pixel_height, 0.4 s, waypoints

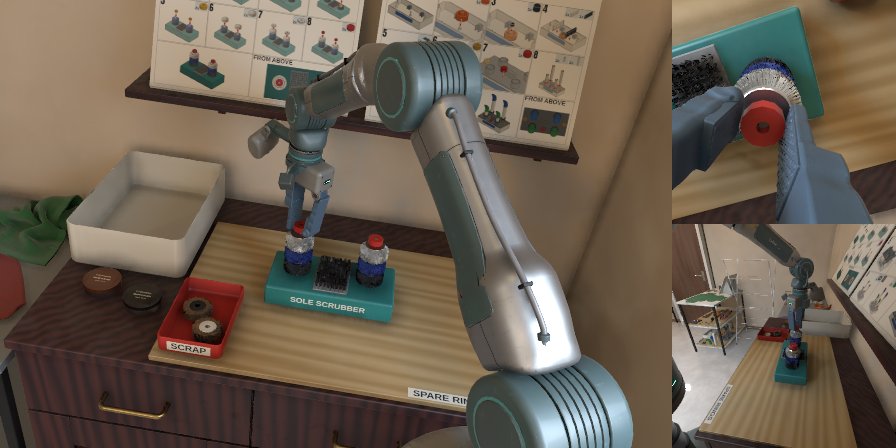R -5 680 1057, -4 100 3, -76 -5 65, 29. Camera 855, 6 54 84, 99 -11 0

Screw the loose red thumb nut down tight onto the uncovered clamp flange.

R295222172501512500508
